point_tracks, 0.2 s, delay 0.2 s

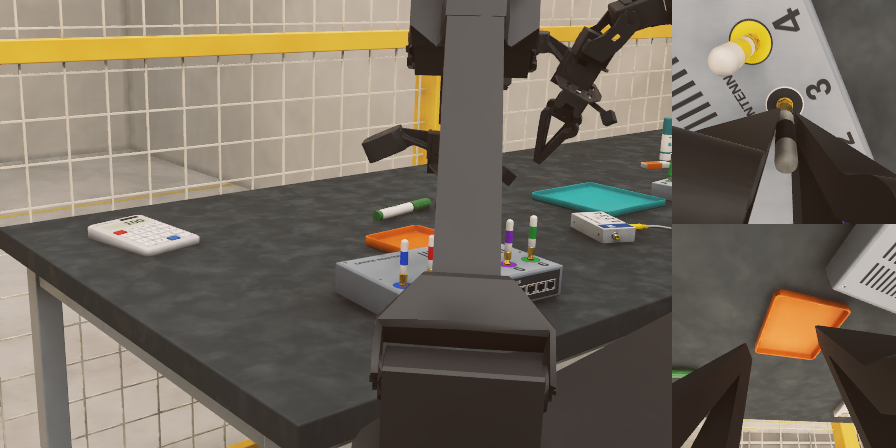R 278 -99 1217, -43 80 41, -31 29 -90, 36. L 142 28 1052, -2 97 26, -16 25 -96, 7. Camera 376, 2 -97 -26
0: (587.6, 73.1, 1.168)
1: (541.4, 145.7, 1.242)
2: (537.0, 154.4, 1.191)
10: (461.0, 146.0, 1.021)
11: (455.1, 250.0, 1.039)
12: (455.8, 243.5, 1.065)

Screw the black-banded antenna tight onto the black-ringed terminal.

0: (587.8, 73.0, 1.168)
1: (541.4, 145.6, 1.242)
2: (537.1, 154.3, 1.191)
10: (461.6, 146.1, 1.022)
11: (449.3, 247.8, 1.048)
12: (462.9, 245.7, 1.057)
